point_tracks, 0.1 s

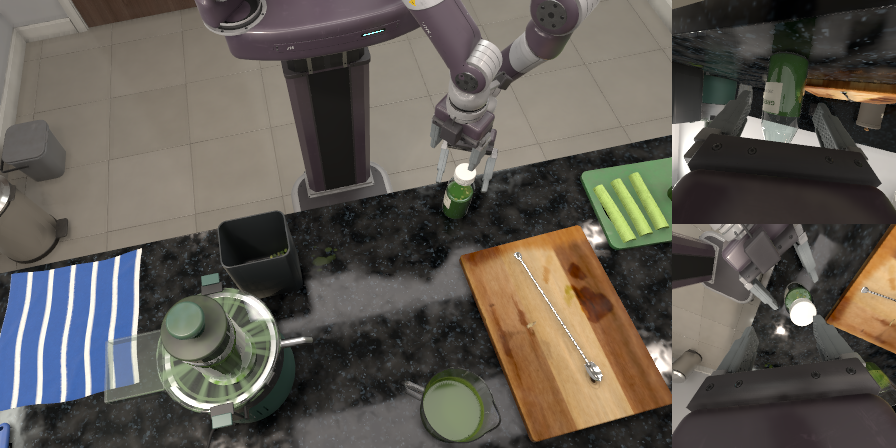R 233 -143 960, 8 45 89, 75 56 -35, 78. L 276 -91 1077, -22 98 1, 95 22 -20, 88. Camera 1006, -7 -45 -89
0: (464.2, 109.7, 0.853)
1: (434.0, 137.4, 0.977)
2: (475.6, 163.0, 0.943)
10: (473.0, 127.8, 1.075)
11: (485.7, 186.3, 1.066)
12: (436.3, 176.4, 1.088)

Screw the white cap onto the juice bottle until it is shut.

0: (455.5, 100.2, 0.847)
1: (425.9, 129.0, 0.971)
2: (467.5, 154.6, 0.937)
10: (477.4, 108.6, 1.070)
11: (490.1, 167.2, 1.060)
12: (440.4, 157.6, 1.082)
